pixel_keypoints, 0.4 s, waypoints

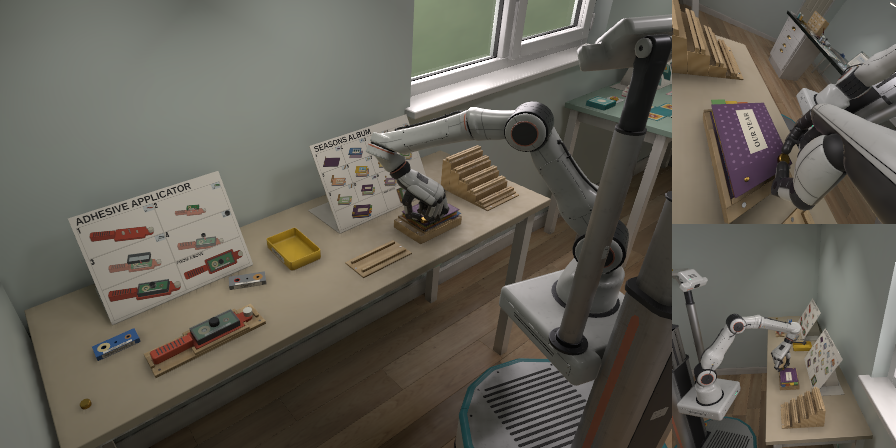R 283 -7 1583, 4 84 55, 96 11 -24, 7, tips 23 46 154, 26 83 157, 9 64 89, -14 61 79, -31 59 72. Base. Camera 924, -4 -84 -54

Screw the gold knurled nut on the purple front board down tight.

R589446500585494501589497498t504508497i501491496m500500500r500500500l501499501
